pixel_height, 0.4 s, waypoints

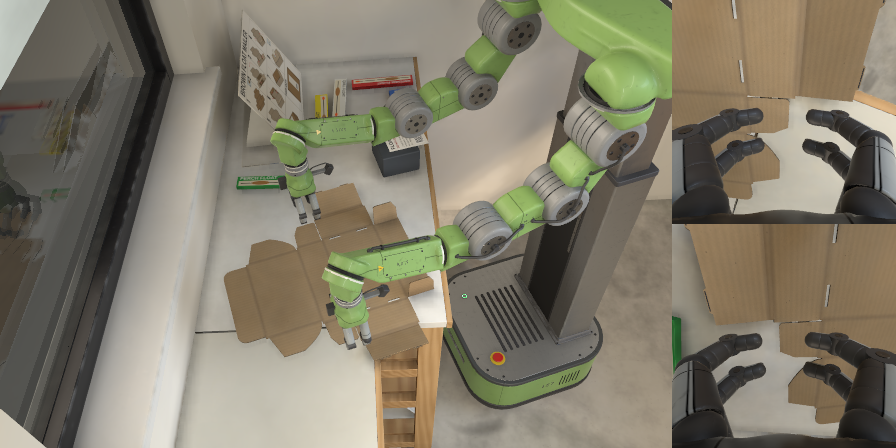R -178 1247 1095, 4 100 -8, 31 -9 -95, 42, tips 18 -29 130, 18 29 131, -18 29 131, -18 -29 131. L -64 1247 738, -2 100 9, 30 9 -95, 42, tips 18 29 131, 18 -29 131, -18 -29 130, -18 29 130. Base. Camera 1302, -6 76 64, 100 8 0

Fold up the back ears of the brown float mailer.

R303216051499500502501t500500500i500500500m500500500r500500500 L344325052499500501501t500499500i500500500m500500500r500500500 B500500500
